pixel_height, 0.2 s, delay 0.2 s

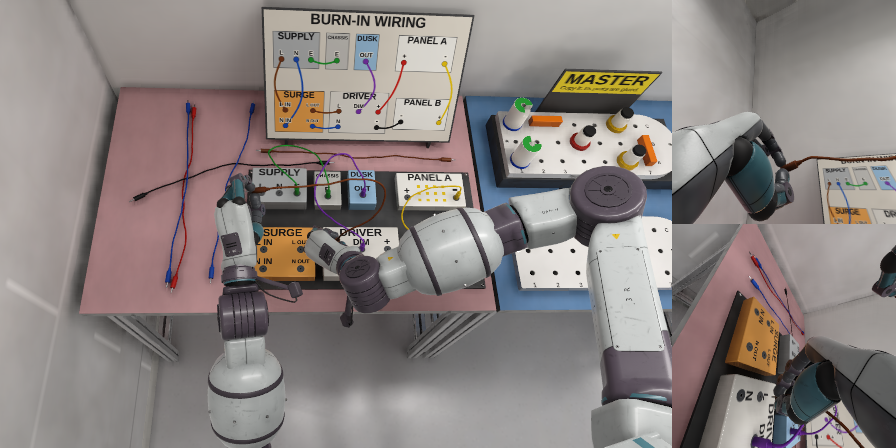R 80 1105 454, 30 79 53, -87 0 49, 0, tips 22 46 153, 33 64 154, 9 70 154. L -102 897 479, 12 41 90, 40 81 -42, 0, tips 25 -44 133, 27 -70 135, 9 -56 78. Base. Camera 1201, 7 91 41, 100 -7 0

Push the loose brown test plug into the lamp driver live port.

R335243092493500498499t497508497i500500500m499495498 L250188305t500496499i501505497m500500501 B500500500
